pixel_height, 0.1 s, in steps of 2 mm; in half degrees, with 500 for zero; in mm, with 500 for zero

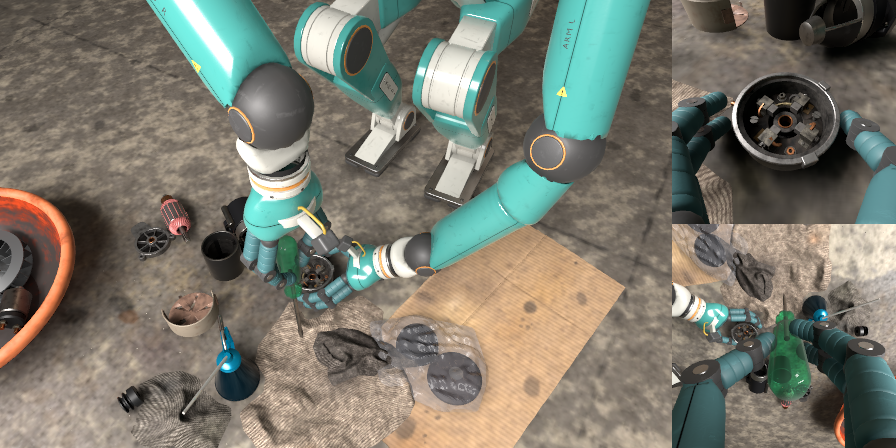R -72 509 351, -3 100 0, -75 -2 -66, 13, tips 0 -15 145, 12 12 145, -12 18 146. L -73 824 540, -85 51 17, 21 2 98, 94, tips 0 56 145, 12 -55 147, -12 -55 147. Camera 846, -3 78 63, 100 4 0

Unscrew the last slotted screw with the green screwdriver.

R291263169500500500487t500527486i500480490m500472486 L313275011500500500501t500500500i500499500m500499500
